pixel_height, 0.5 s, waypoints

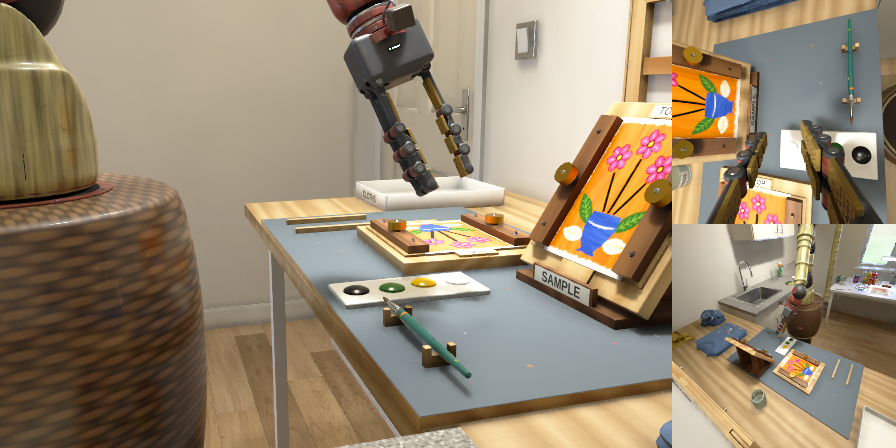R 125 97 766, 41 88 -22, -89 33 -32, 43. Base. Camera 270, 0 21 98, 100 1 0

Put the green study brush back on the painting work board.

R442151189498499492529 B500500500
